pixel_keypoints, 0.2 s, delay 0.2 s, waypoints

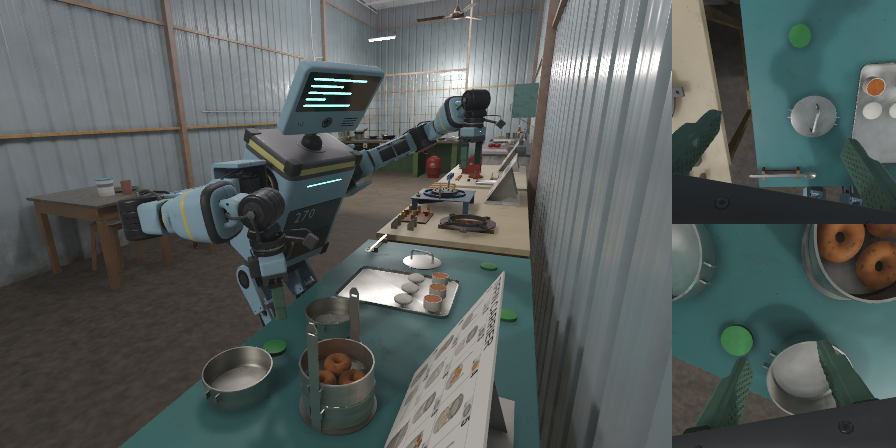R -117 168 760, 11 95 29, 26 26 -93, 60. L 471 -213 1287, 3 96 29, -65 23 -72, 110. Base. Camera 534, -3 -96 -28

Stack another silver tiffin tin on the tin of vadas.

R442520603439584588457602614 L636355500625411500640405500 B500500500
